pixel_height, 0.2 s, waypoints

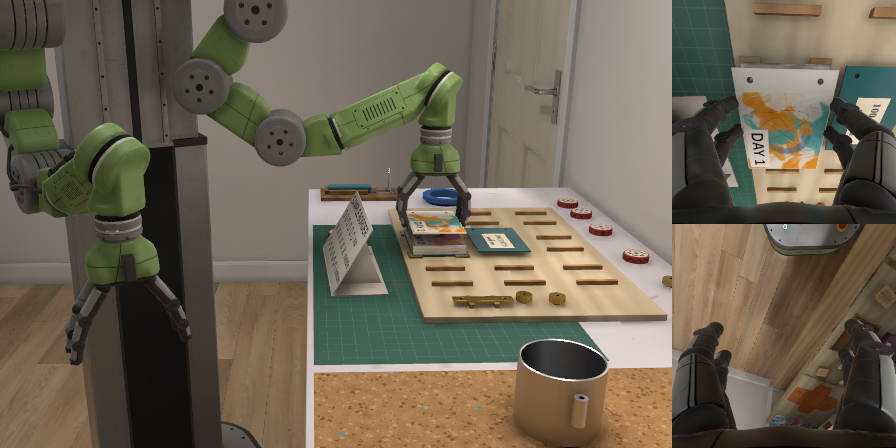R -286 460 907, 0 100 0, 88 0 47, 126, tips 18 -74 147, 18 74 147, -18 74 147, -18 -74 147. L 191 427 1361, 0 100 0, 100 0 3, 95, tips 18 56 147, 18 -55 146, -18 -55 146, -18 56 147. Base. Camera 490, 0 31 95, 100 0 0

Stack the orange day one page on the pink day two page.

R129337030500500500500 L431224047500499500486t500492501i500513501m500515501r500484501 B499501500
